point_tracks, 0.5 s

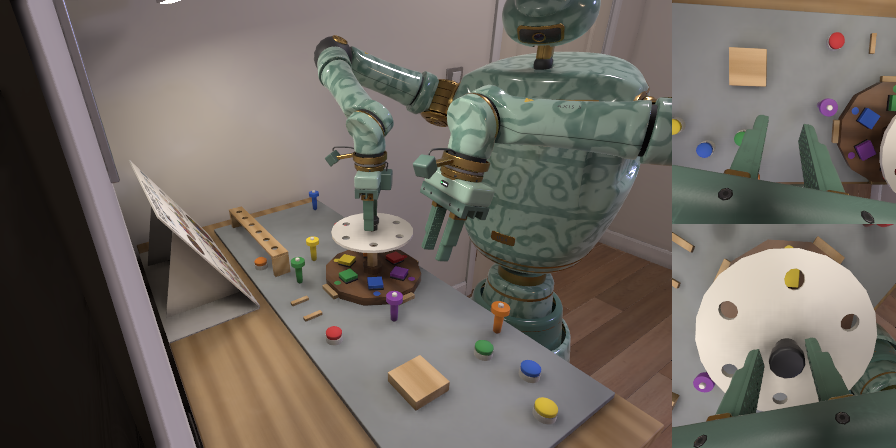R 75 -9 882, 5 89 45, 22 -45 86, 41. L 162 38 652, -21 91 35, -35 -40 85, 31. Base. Camera 550, -5 -89 -45
0: (369.1, 166.5, 0.828)
1: (367.5, 225.3, 0.856)
2: (371.6, 212.9, 0.909)
10: (459.2, 175.7, 0.611)
11: (426.8, 239.8, 0.674)
12: (444.4, 254.0, 0.631)
base: (0.000, 0.000, 0.000)

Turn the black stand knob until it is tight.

0: (369.6, 166.7, 0.829)
1: (375.1, 225.1, 0.857)
2: (365.2, 213.6, 0.909)
10: (459.1, 175.6, 0.611)
11: (426.8, 239.7, 0.674)
12: (444.4, 254.0, 0.631)
